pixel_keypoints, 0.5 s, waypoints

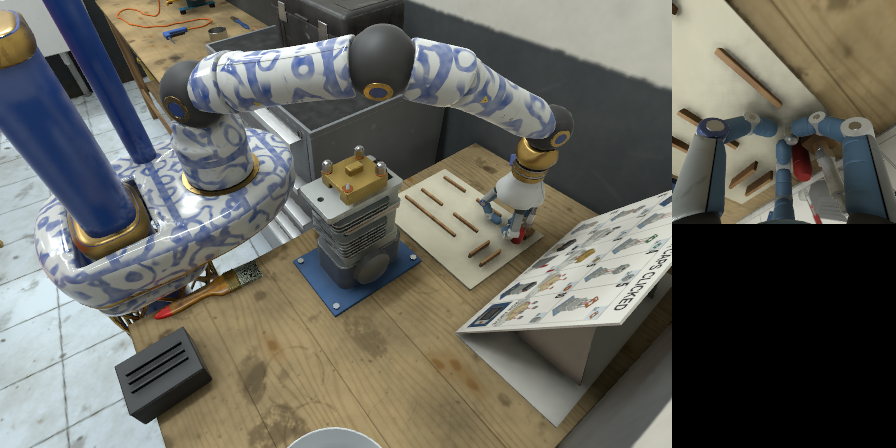R 371 6 805, 4 68 74, 75 46 -47, 18, tips 0 -17 132, 15 9 133, -15 8 133. Base. Camera 622, -4 -68 -73

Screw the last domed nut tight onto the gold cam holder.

R684441500661499495670505505t500502498i496498497m505498497 B500500500
